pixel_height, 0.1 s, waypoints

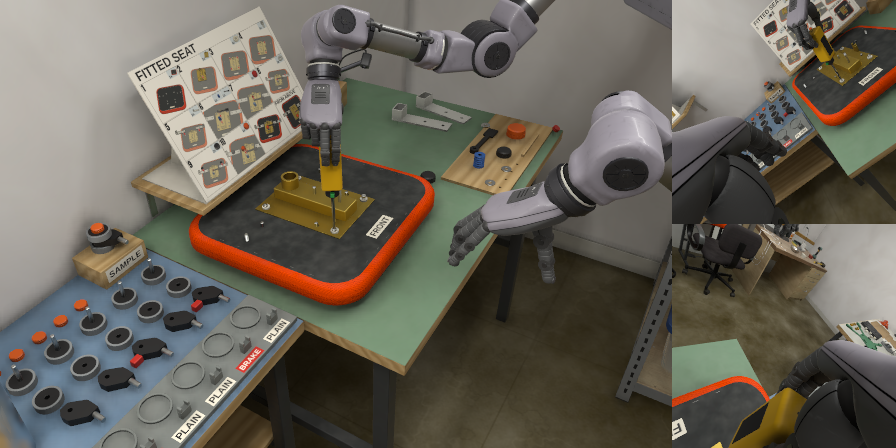R -28 640 1035, -2 100 1, -3 1 -100, 36, tips 14 19 124, 23 70 125, 5 71 125, -12 43 56, -28 40 50. L 210 568 631, -4 100 -8, 87 0 -49, 96, tips 15 12 123, 26 -105 124, 5 -106 125, -16 -106 122, -40 -102 103. Base. Camera 893, -2 62 79, 100 3 0

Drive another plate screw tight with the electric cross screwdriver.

R331152253499501499485t509541485i499482495m500480491r500500500l500500500 L504260325501500500500t500500500i500500500m500500500l500500500 B500500500
